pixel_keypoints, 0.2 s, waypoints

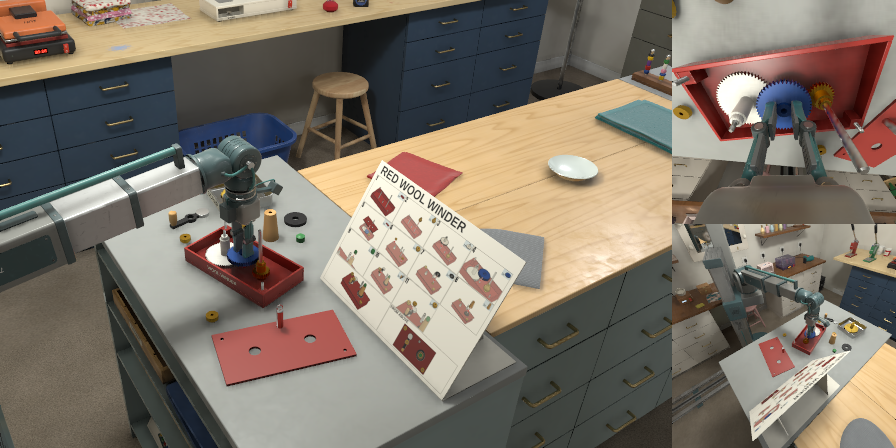R -205 52 1553, -3 83 56, 71 42 -57, 19. Base. Camera 986, 4 -83 -56

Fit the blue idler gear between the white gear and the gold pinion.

R405472505404536503412544506 B500500500
